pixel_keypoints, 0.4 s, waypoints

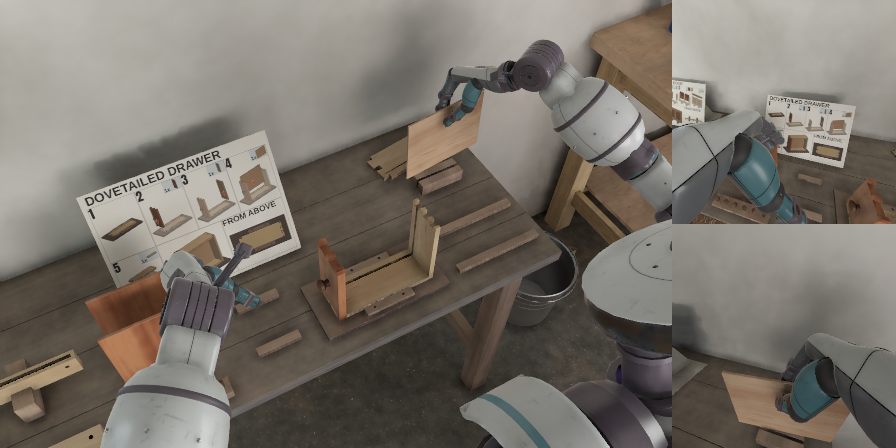R 255 -252 1510, -41 70 59, -45 -72 53, 0, tips 21 45 152, 30 64 155, 6 67 154. L -193 100 1095, 34 21 92, 83 39 -40, 109, tips 21 7 153, 30 -123 155, 6 -123 154. Base. Camera 1266, -3 -62 -79

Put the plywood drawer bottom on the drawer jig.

R633271490607339492604333489t502512496i499491496m499497499 L346571500414610501358564499i500500500m500500500 B501499500
